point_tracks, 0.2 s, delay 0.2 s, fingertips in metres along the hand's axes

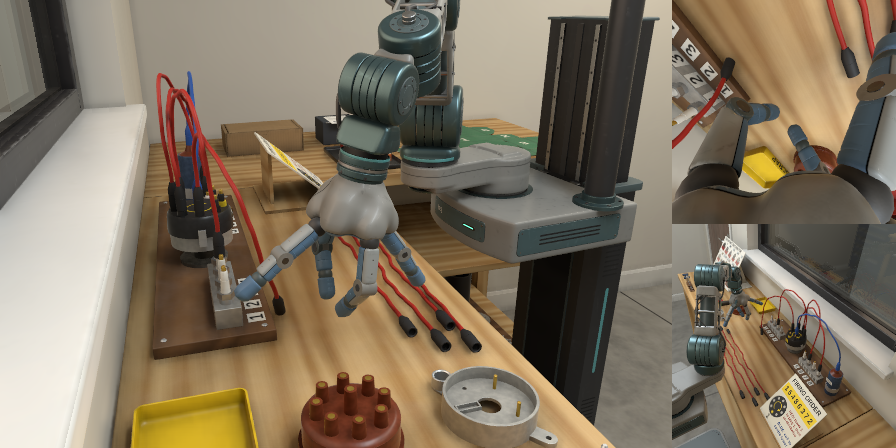R 0 91 728, -18 92 34, 47 38 -80, 23, tips 0 -21 157, 125 0 137, 0 21 157, -125 0 137. Base. Camera 1283, -2 -93 -36
0: (353.4, 206.1, 0.687)
1: (327.4, 286.4, 0.745)
2: (343.3, 302.9, 0.710)
3 thumb: (0.000, -0.021, 0.157)
4 index: (0.125, 0.000, 0.137)
5 middle: (0.000, 0.021, 0.157)
6 ring: (-0.125, 0.000, 0.137)
base: (0.000, 0.000, 0.000)

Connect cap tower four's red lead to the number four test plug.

0: (342.3, 194.6, 0.723)
1: (309.6, 273.1, 0.772)
2: (335.5, 286.0, 0.752)
4 index: (0.124, 0.000, 0.137)
6 ring: (-0.124, 0.000, 0.138)
